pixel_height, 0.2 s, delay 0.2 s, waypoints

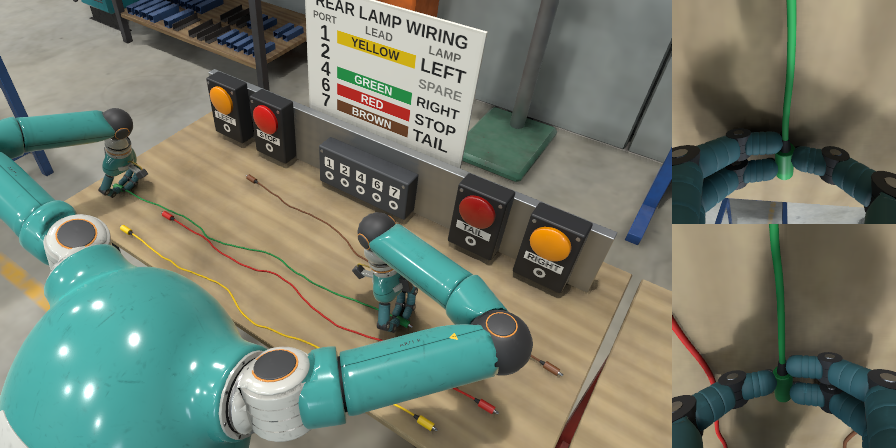R 128 926 671, 24 96 -14, 52 0 85, 8, tips 0 -14 129, 12 10 130, -12 12 131. L -565 928 1092, -25 96 14, -52 -2 -85, 7, tips 0 14 129, 12 -9 129, -12 -12 130. Base. Camera 930, 0 69 72, 100 0 0

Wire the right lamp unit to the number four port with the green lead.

R398315017500501500492t500512492i500491494m500488493 L120185015501501500493t500486492i500510495m500512493 B500500500
